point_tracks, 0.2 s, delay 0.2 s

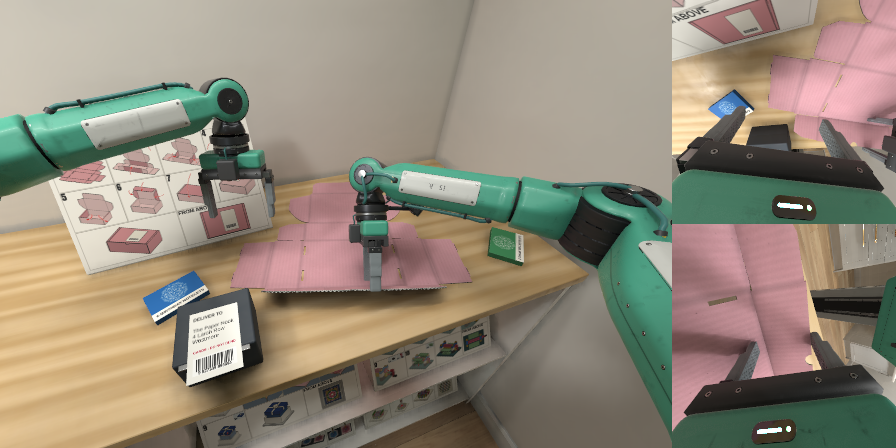R 73 113 561, 2 100 3, 3 3 -100, 76. L -195 -27 571, 1 90 43, 100 -2 1, 110. Base. Camera 486, 0 -77 -64
0: (370.1, 219.8, 0.558)
1: (367.3, 273.5, 0.609)
2: (374.9, 284.5, 0.513)
10: (231.2, 151.2, 0.520)
11: (272.6, 209.3, 0.572)
12: (209.8, 210.4, 0.571)
base: (0.000, 0.000, 0.000)

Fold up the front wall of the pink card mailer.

0: (369.6, 223.8, 0.575)
1: (367.6, 278.3, 0.615)
2: (374.8, 285.7, 0.524)
10: (231.6, 151.3, 0.522)
11: (272.7, 209.2, 0.574)
12: (210.2, 210.3, 0.573)
